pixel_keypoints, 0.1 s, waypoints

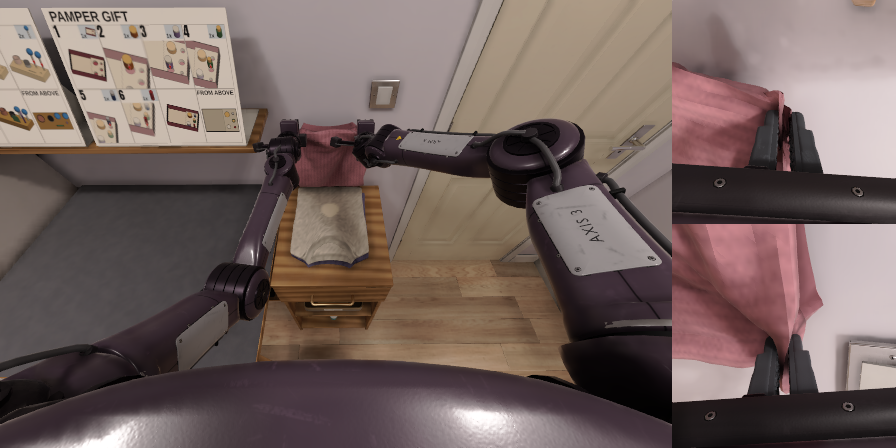R 86 -299 781, 1 -54 84, 0 -84 -54, 7. L -133 -300 783, 0 -54 84, 0 -84 -54, 9. Base. Head 0 54. Camera 768, 0 -58 -82

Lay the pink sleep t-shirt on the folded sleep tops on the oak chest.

R529390501525379498525370506 L453391502459371505460379498 B501500500 E505504
